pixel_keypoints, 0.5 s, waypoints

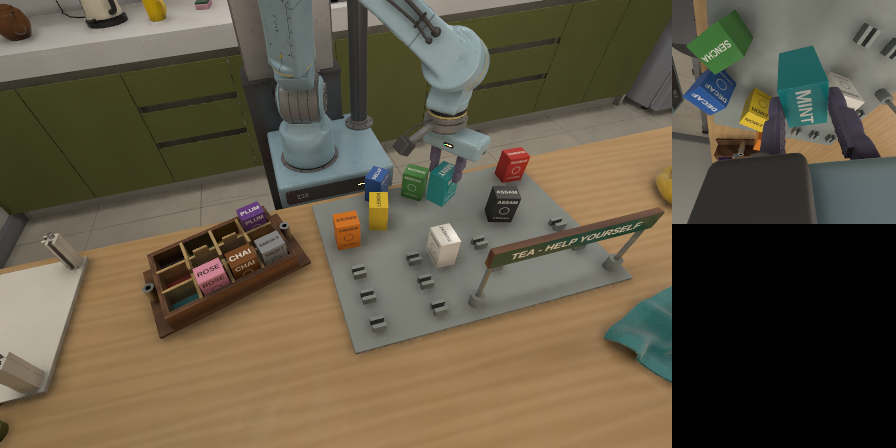R 191 -109 656, 7 69 72, 72 47 -51, 37. Base. Camera 555, -6 -69 -72

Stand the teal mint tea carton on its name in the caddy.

R568330435558410450567435438 B500500500
